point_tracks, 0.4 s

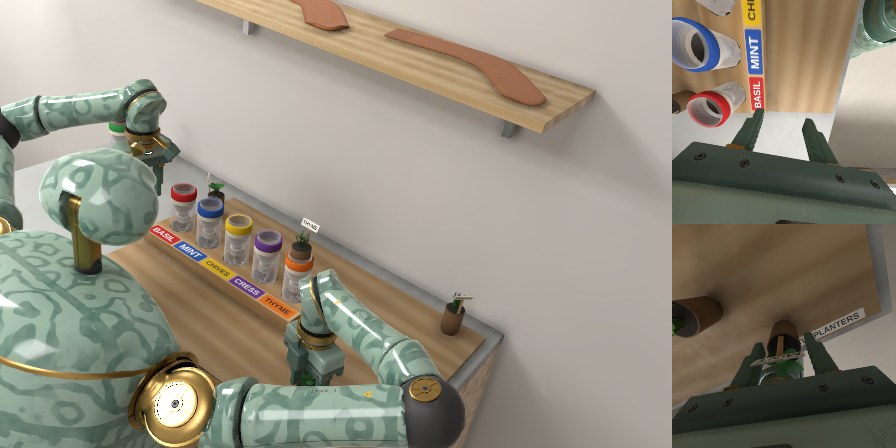R -51 291 1160, -15 84 52, 60 50 -63, 55. L -414 -67 1416, -15 84 53, -74 26 -62, 54. Base. Camera 929, 15 -84 -52
0: (315.2, 337.4, 1.097)
1: (294.0, 374.6, 1.184)
2: (318.4, 402.6, 1.137)
10: (141.9, 141.4, 1.353)
11: (126.1, 196.0, 1.393)
12: (157.9, 187.9, 1.439)
base: (0.000, 0.000, 0.000)

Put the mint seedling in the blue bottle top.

0: (314.6, 338.3, 1.097)
1: (294.0, 375.8, 1.183)
2: (317.4, 402.8, 1.138)
10: (141.9, 141.5, 1.353)
11: (126.1, 196.0, 1.393)
12: (157.9, 187.9, 1.439)
